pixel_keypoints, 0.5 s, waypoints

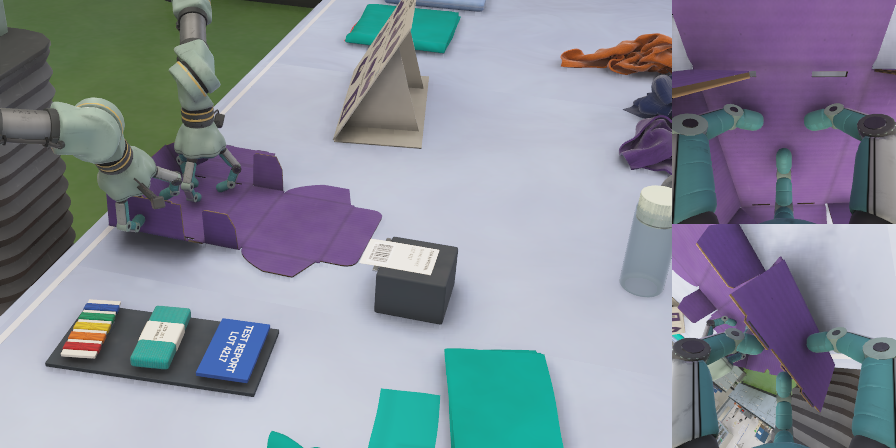R -319 -36 1546, 15 43 89, -96 29 3, 48, tips 0 -31 132, 30 17 134, -27 15 133. L -255 -60 1757, 0 86 51, 98 -11 19, 47, tips 0 31 132, 28 -16 132, -27 -16 133. Base. Camera 1656, 3 -86 -51

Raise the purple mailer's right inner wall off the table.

R295392509339429510304446511t500500500i496497498m500500500 L363379505388458505348466504t500500500i508493508m494499503 B500500500
